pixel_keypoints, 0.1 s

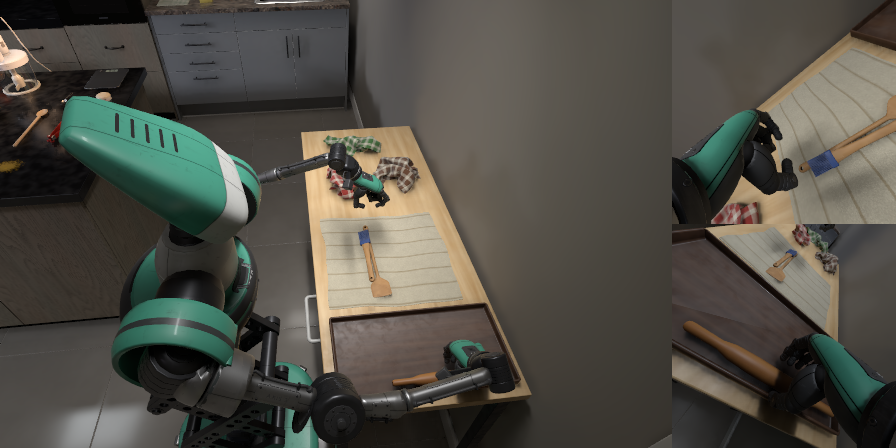R 294 367 1002, 1 74 68, -11 -67 73, 52, tips 15 14 124, 21 81 126, 4 80 125, -12 81 122, -28 83 109. L 109 -51 1295, -1 72 69, -100 6 -8, 19, tips 17 -23 106, 17 -71 107, 7 -43 74, -10 -40 66, -21 -39 59. Base. Camera 1863, 0 -71 -70

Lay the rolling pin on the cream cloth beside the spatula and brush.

R625678503620737504611697503t500500500m500500500r500501500 L535430500526475500539474500t500500500i500500500m500500500l500500500 B500500500
